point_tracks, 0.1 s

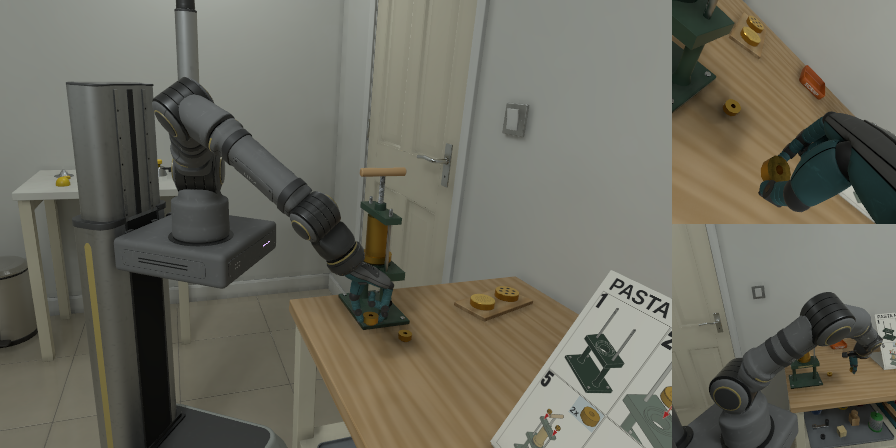R 61 163 832, -5 95 31, 99 0 15, 12, tips 13 22 104, 12 57 105, 5 37 53. Base. Camera 503, 5 -95 -30
0: (374.9, 252.4, 0.795)
1: (360.7, 316.2, 0.830)
2: (378.6, 315.7, 0.834)
3: (0.013, 0.022, 0.104)
4: (0.012, 0.057, 0.105)
5: (0.005, 0.037, 0.053)
base: (0.000, 0.000, 0.000)

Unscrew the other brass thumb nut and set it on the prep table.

0: (385.6, 293.0, 0.771)
1: (374.1, 356.9, 0.806)
2: (385.7, 356.9, 0.808)
3: (0.014, 0.038, 0.100)
4: (0.015, 0.041, 0.100)
